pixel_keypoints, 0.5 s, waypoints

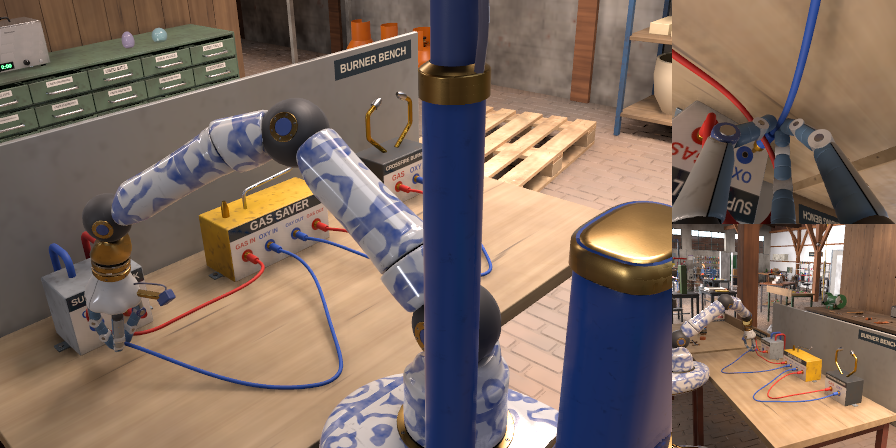R -376 201 1195, -11 84 53, -60 37 -71, 3, tips 0 -18 147, 4 1 148, -6 1 149. Base. Camera 743, -6 -89 -44

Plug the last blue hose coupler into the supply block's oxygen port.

R276589509286665511272676507t500513494i481491487m521491486 B500500500
